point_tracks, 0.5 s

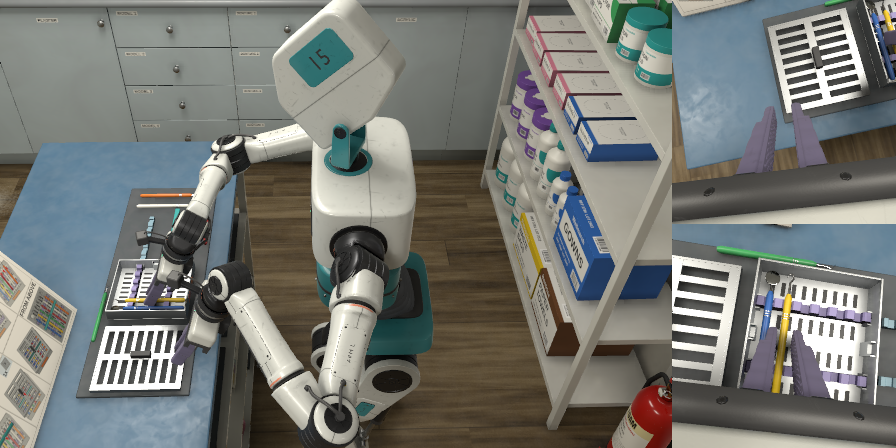R -434 171 1621, -48 63 60, -3 -70 71, 18. L -311 257 1377, -48 61 63, 5 -70 71, 20. Base. Camera 1299, 2 -72 -70
0: (167.4, 265.1, 1.549)
1: (148.9, 302.0, 1.608)
2: (151.5, 289.3, 1.635)
10: (200.9, 320.5, 1.301)
11: (181.3, 343.5, 1.391)
12: (177.0, 360.2, 1.362)
base: (0.000, 0.000, 0.000)

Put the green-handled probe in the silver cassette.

0: (166.1, 259.7, 1.536)
1: (147.6, 296.2, 1.596)
2: (149.9, 285.4, 1.619)
10: (193.3, 318.3, 1.305)
11: (175.5, 340.2, 1.397)
12: (169.9, 355.0, 1.371)
